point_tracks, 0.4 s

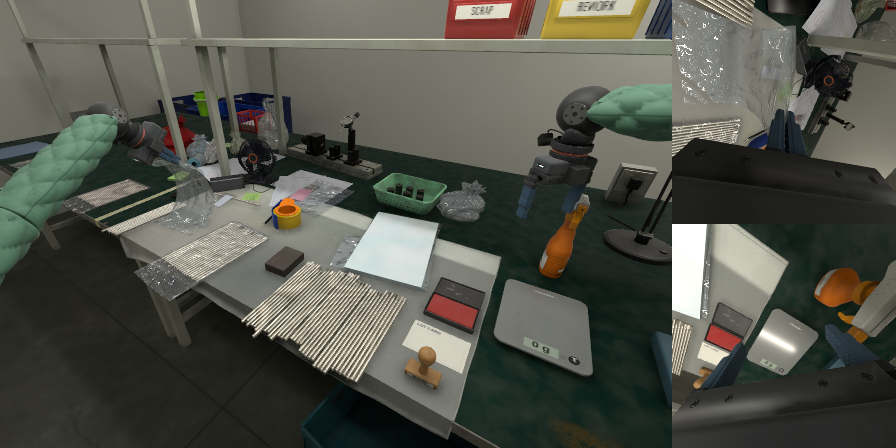R 466 -32 682, 0 86 52, 98 -11 19, 110. L -500 -200 954, 33 28 90, 33 -93 17, 2. Camera 545, 0 -86 -52
0: (565.7, 156.2, 0.620)
1: (519.4, 211.6, 0.670)
2: (569.0, 205.6, 0.695)
10: (138.9, 138.2, 0.845)
11: (175.3, 155.5, 0.955)
12: (172.3, 161.7, 0.952)

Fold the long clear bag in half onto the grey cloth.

0: (565.0, 156.2, 0.621)
1: (518.8, 211.5, 0.671)
2: (568.4, 205.4, 0.695)
10: (145.4, 158.0, 0.888)
11: (181.3, 167.5, 0.998)
12: (179.4, 173.3, 0.998)
